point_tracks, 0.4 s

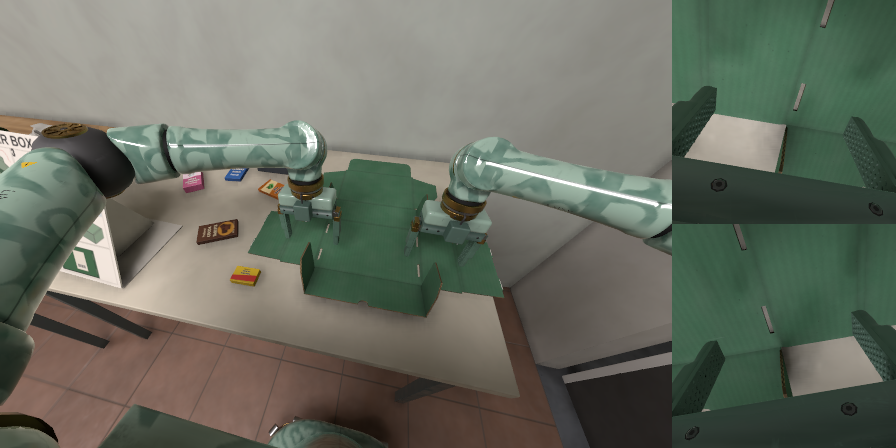R 215 67 489, -7 77 64, 98 17 -10, 106. L -56 27 526, 1 77 64, 98 12 -16, 106. Base. Head 12 48. Camera 466, 0 -67 -74
0: (456.7, 209.4, 0.412)
1: (404.6, 248.3, 0.495)
2: (463.6, 259.1, 0.482)
10: (306.2, 190.2, 0.450)
11: (337.2, 237.8, 0.516)
12: (285.7, 231.0, 0.537)
base: (0.000, 0.000, 0.000)
head: (0.209, 0.838)

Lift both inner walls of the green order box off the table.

0: (499.9, 210.8, 0.407)
1: (436.6, 242.7, 0.502)
2: (496.3, 254.6, 0.492)
10: (272.1, 181.1, 0.466)
11: (310.9, 223.0, 0.542)
12: (261.8, 218.1, 0.567)
